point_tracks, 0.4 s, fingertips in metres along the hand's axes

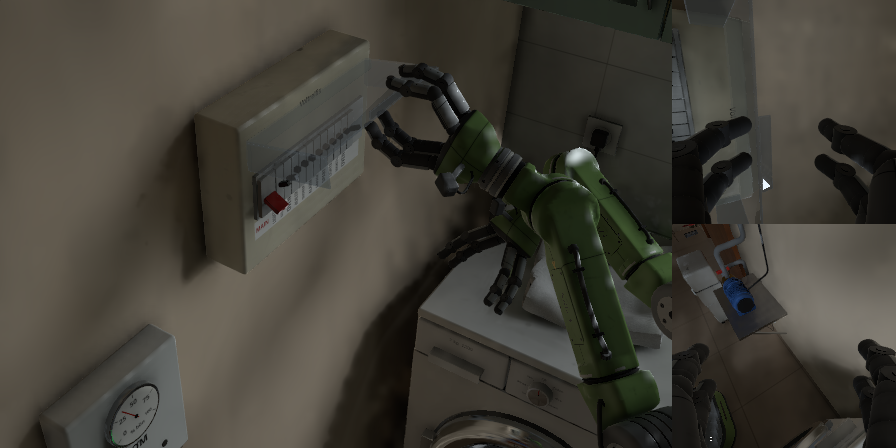R 239 97 1525, -67 74 10, -43 -50 75, 126, tips 18 -74 147, 18 74 147, -18 74 147, -18 -74 147. L 71 -156 1107, -82 -55 15, 31 -65 -69, 58, tips 18 37 147, 18 -36 146, -18 -38 147, -18 38 146. Camera 2103, 2 -80 -61
0: (517.9, 228.3, 1.513)
1: (494.4, 301.8, 1.470)
2: (448.8, 256.5, 1.580)
3 thumb: (0.018, -0.074, 0.147)
4 index: (0.018, 0.074, 0.147)
5 middle: (-0.018, 0.074, 0.147)
6 ring: (-0.018, -0.074, 0.147)
10: (469.4, 151.9, 1.089)
11: (401.5, 77.7, 1.080)
12: (379.8, 123.3, 1.134)
13 thumb: (0.018, 0.037, 0.147)
14 index: (0.018, -0.036, 0.146)
15 middle: (-0.018, -0.038, 0.147)
16 ring: (-0.018, 0.038, 0.146)

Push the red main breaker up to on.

0: (518.9, 228.4, 1.511)
1: (495.3, 302.1, 1.469)
2: (449.6, 256.5, 1.578)
10: (478.7, 212.5, 1.091)
11: (405.6, 144.0, 1.086)
12: (387.4, 189.0, 1.140)
14 index: (0.018, -0.037, 0.146)
15 middle: (-0.018, -0.037, 0.147)
